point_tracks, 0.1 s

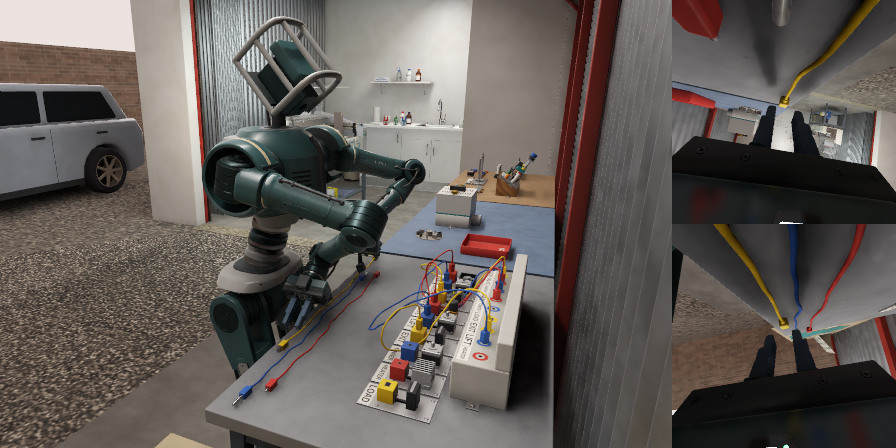R -106 242 1175, -34 75 -57, 91 12 -39, 24. L 123 103 1674, 33 33 89, -92 -11 38, 24. Base. Camera 603, 1 -96 -28
0: (309.9, 281.6, 1.243)
1: (284.0, 319.8, 1.183)
2: (299.7, 323.3, 1.166)
10: (360.6, 242.6, 1.567)
11: (364.3, 251.8, 1.682)
12: (376.2, 253.4, 1.665)
base: (0.000, 0.000, 0.000)

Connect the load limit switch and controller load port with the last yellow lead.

0: (309.3, 282.4, 1.240)
1: (283.3, 320.8, 1.180)
2: (299.0, 324.4, 1.163)
10: (361.0, 242.4, 1.570)
11: (364.7, 251.6, 1.685)
12: (376.5, 253.2, 1.668)
